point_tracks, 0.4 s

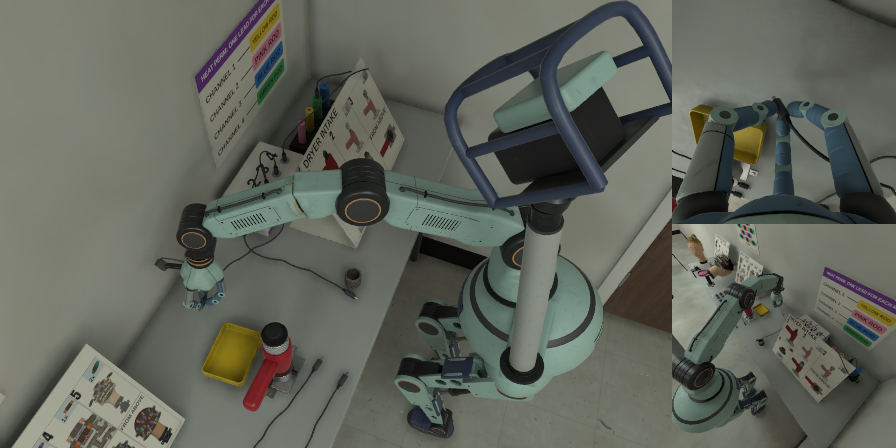R -308 179 1379, -9 69 72, 55 -57 61, 11, tips 0 -18 145, 12 6 146, -8 3 145. Base. Camera 1276, 0 -59 -81
0: (200.5, 266.6, 1.293)
1: (199.8, 303.1, 1.370)
2: (208.7, 294.7, 1.389)
3: (0.000, -0.018, 0.145)
4: (0.012, 0.006, 0.146)
5: (-0.008, 0.003, 0.145)
base: (0.000, 0.000, 0.000)

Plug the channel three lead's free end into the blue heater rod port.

0: (200.6, 266.0, 1.291)
1: (201.4, 301.1, 1.372)
2: (207.3, 295.5, 1.384)
3: (0.000, -0.016, 0.144)
4: (0.006, 0.003, 0.143)
5: (-0.003, 0.003, 0.143)
